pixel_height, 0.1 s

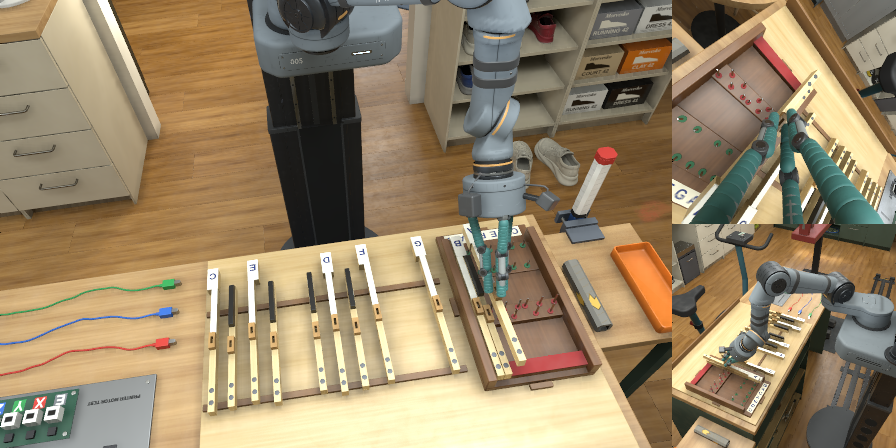R 235 766 473, 7 81 -58, 11 -59 -80, 15. Camera 893, -5 77 63, 100 7 0

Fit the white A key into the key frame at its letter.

R497286125500500500496
